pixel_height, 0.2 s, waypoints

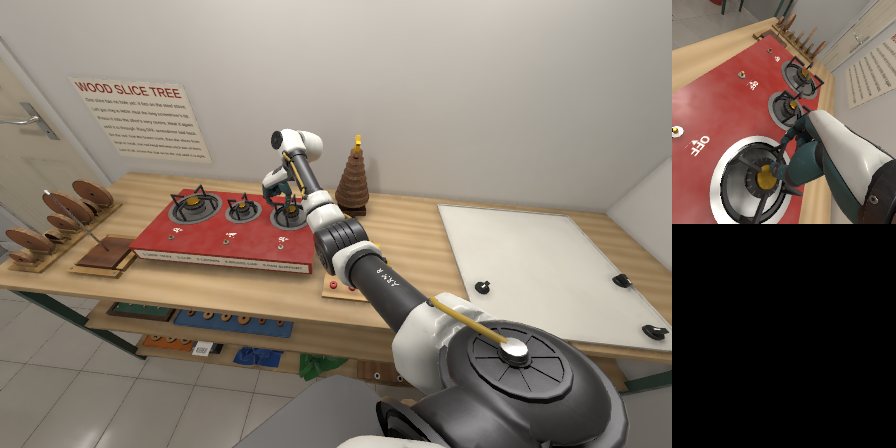R -170 489 587, 3 100 0, -100 3 9, 19, tips 16 24 125, 15 70 125, 7 45 62, -10 42 56, -22 41 51. Base. Head -36 41. Camera 611, 3 70 71, 100 -4 0

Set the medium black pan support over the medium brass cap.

R278202122499499500504t499497500i500504500m500500500r499500500l501499501 B500500500
